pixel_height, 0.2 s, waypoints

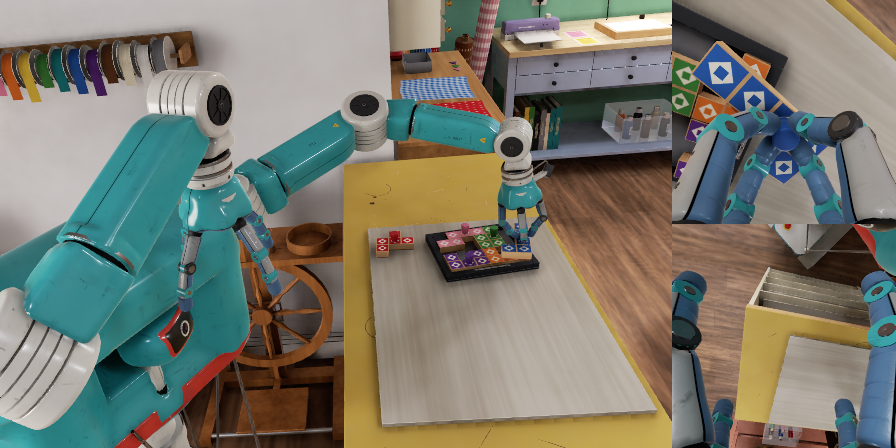R -169 395 577, 0 100 0, 56 0 83, 126, tips 0 -73 123, 72 0 123, 0 72 123, -72 0 123. L 335 654 1011, 16 99 -2, 96 -16 -21, 13, tips 0 14 123, 12 0 123, 0 -13 123, -14 0 123. Base. Camera 770, -5 51 86, 100 9 0

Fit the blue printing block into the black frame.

R228268375 L517218115502477502487t500485491i479500487m500522486r522500486 B500500500
